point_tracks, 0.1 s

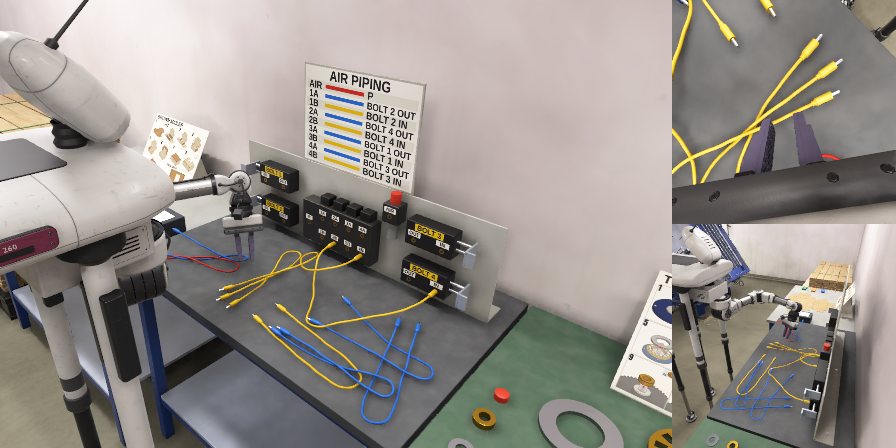R -268 97 1457, 9 99 10, -95 11 -30, 23. Base. Camera 1705, 4 -89 -46
0: (241.0, 215.4, 1.445)
1: (252.4, 254.4, 1.463)
2: (238.0, 256.3, 1.451)
base: (0.000, 0.000, 0.000)

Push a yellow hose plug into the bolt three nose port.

0: (244.3, 215.9, 1.446)
1: (250.1, 256.5, 1.451)
2: (235.8, 255.9, 1.451)
